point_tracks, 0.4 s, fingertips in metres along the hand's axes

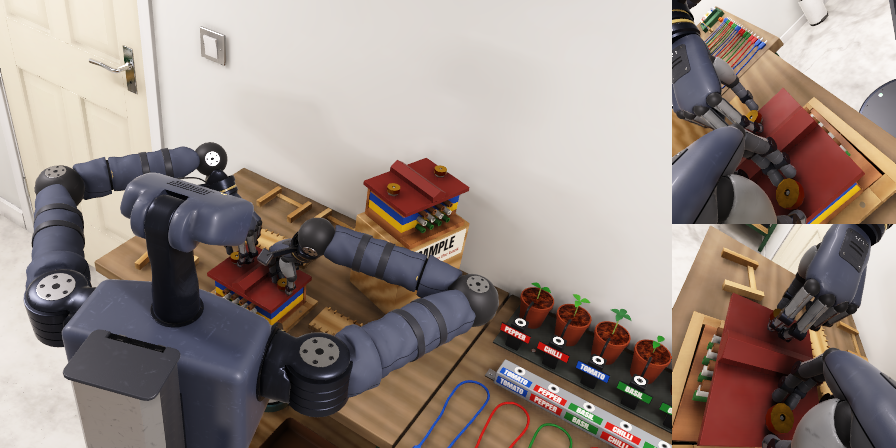R -113 127 1545, -6 80 60, -51 -54 67, 31, tips 14 24 124, 23 70 126, 7 70 125, -9 40 66, -22 39 59. L -222 69 1606, -8 79 61, -71 -47 52, 30, tips 15 -24 124, 24 -69 126, 7 -69 125, -10 -40 65, -22 -40 58. Base. Camera 1153, 7 -79 -61
0: (283.0, 238.4, 1.473)
1: (287.9, 289.3, 1.528)
2: (276.8, 275.1, 1.562)
3 thumb: (0.014, 0.024, 0.124)
4 index: (0.023, 0.070, 0.126)
5 middle: (0.007, 0.070, 0.125)
6 ring: (-0.009, 0.040, 0.066)
7 little: (-0.022, 0.039, 0.059)
10: (235.1, 210.9, 1.533)
11: (228.2, 248.5, 1.619)
12: (242.6, 259.6, 1.593)
13 thumb: (0.015, -0.024, 0.124)
14 index: (0.024, -0.069, 0.126)
15 middle: (0.007, -0.069, 0.125)
16 ring: (-0.010, -0.040, 0.065)
17 little: (-0.022, -0.040, 0.058)
base: (0.000, 0.000, 0.000)

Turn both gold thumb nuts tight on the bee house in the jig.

0: (283.6, 237.8, 1.473)
1: (293.6, 284.5, 1.540)
2: (271.3, 278.4, 1.551)
3 thumb: (0.014, 0.023, 0.124)
4 index: (0.023, 0.069, 0.126)
7 little: (-0.021, 0.039, 0.060)
10: (234.6, 210.9, 1.534)
11: (224.0, 252.7, 1.607)
12: (246.4, 255.2, 1.606)
13 thumb: (0.015, -0.025, 0.124)
17 little: (-0.021, -0.039, 0.059)
